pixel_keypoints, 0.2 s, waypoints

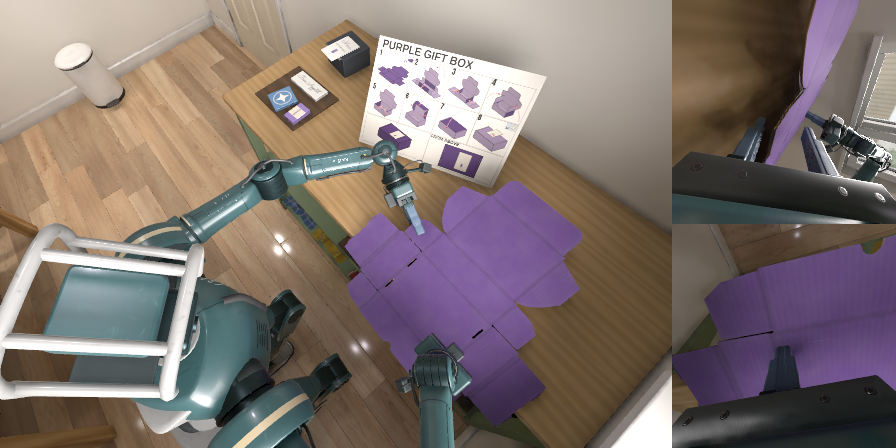R 256 303 778, 41 20 89, -61 -67 43, 0. L 208 11 871, 42 91 5, -8 9 -99, 50. Base. Camera 1698, -11 -45 -89

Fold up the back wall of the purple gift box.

R603709501614703499606688502 L565447492585513507582510479 B500500500
